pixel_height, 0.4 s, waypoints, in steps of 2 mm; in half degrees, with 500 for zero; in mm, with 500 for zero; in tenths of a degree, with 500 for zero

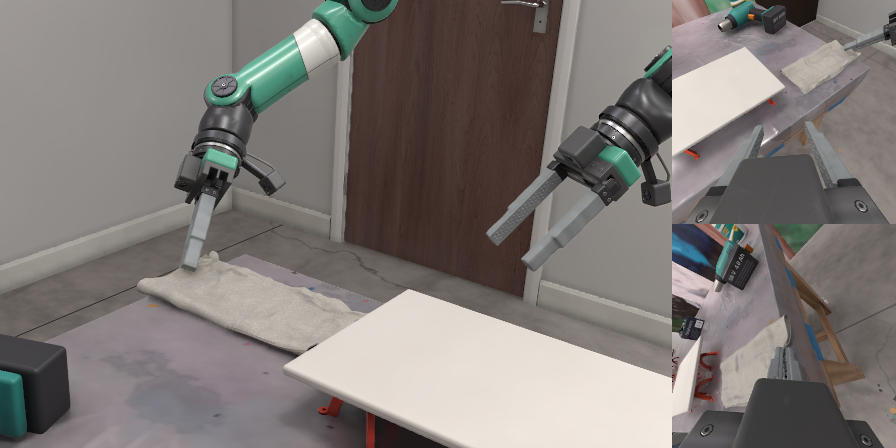R -155 422 942, -12 61 -79, -38 71 60, 3. L 204 340 836, -68 69 -26, -36 0 93, 60. Base. Camera 1339, 2 36 93, 100 -4 0

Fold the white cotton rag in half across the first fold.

R188247468500500500497 L516244500 B500500500
